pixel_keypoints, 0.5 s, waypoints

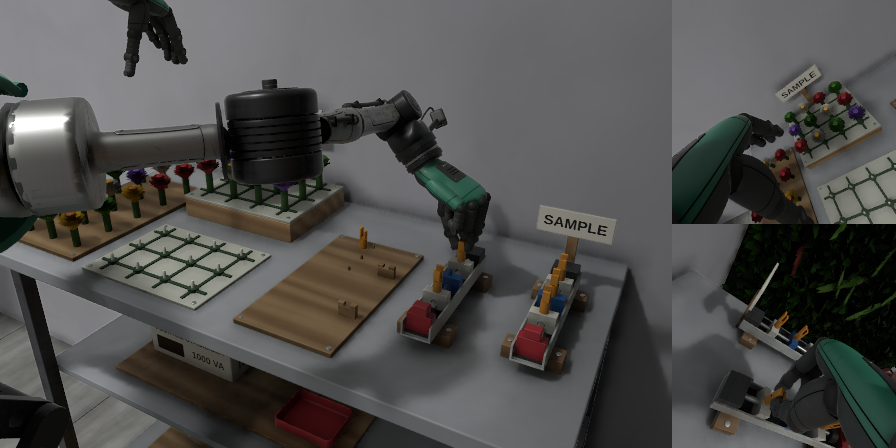R 197 30 921, 9 92 39, 79 17 -58, 0, tips 15 34 124, 16 53 126, 7 45 62, -10 43 56, -22 42 51. L -291 -261 967, 1 90 43, -45 39 -80, 96, tips 15 12 123, 21 -106 124, 4 -106 125, -13 -107 122, -28 -104 102. Base. Camera 514, -1 -90 -43

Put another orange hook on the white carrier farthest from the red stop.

R627410497619519499634523496t501496500i500504500m500500500r500500500l501499500 L310143500 B500500500
